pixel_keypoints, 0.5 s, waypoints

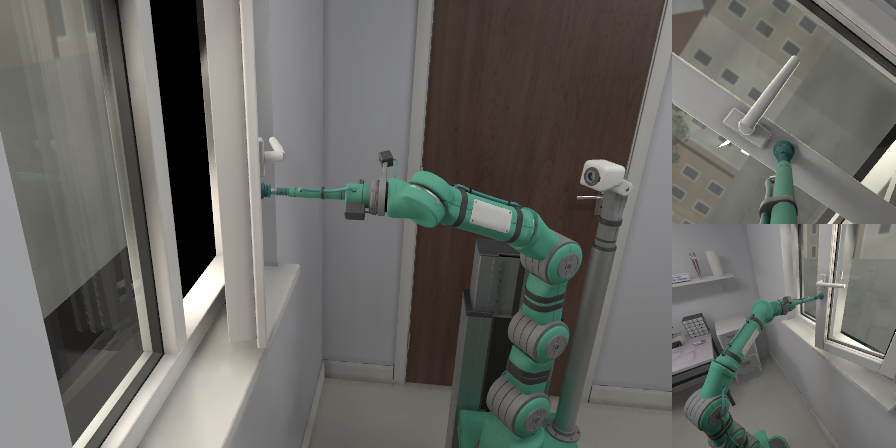R -140 -63 1041, -99 -6 12, 9 38 92, 40. Camera 1754, 1 -92 -39

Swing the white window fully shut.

R454456491388440491396461491
